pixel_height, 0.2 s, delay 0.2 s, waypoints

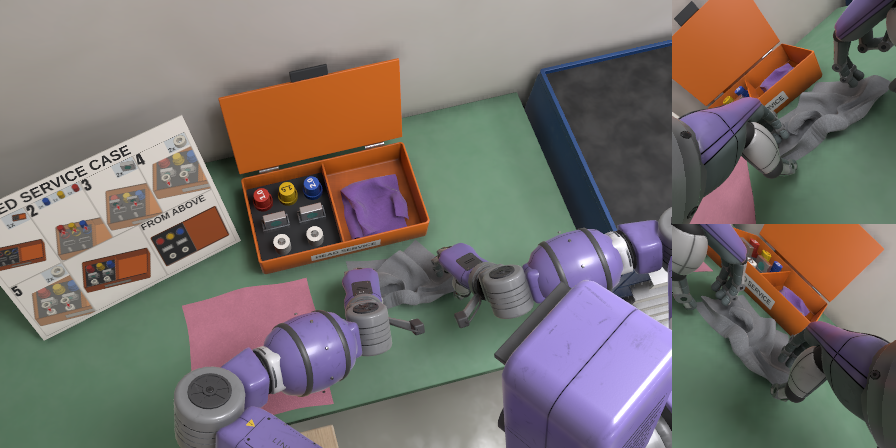R 187 1268 452, 0 100 1, -47 -1 88, 36, tips 15 21 124, 23 72 125, 6 72 125, -10 40 66. L 28 1269 413, 0 100 1, 12 1 -99, 36, tips 15 -22 124, 21 -72 125, 4 -72 125, -12 -73 122. Base. Camera 1300, -2 91 41, 100 3 0

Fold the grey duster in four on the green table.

R448283017500500500499t500501501i500500500m500500500r500500500 L366303017500502500501t500500500i500500500m500500500r500499500 B500500500
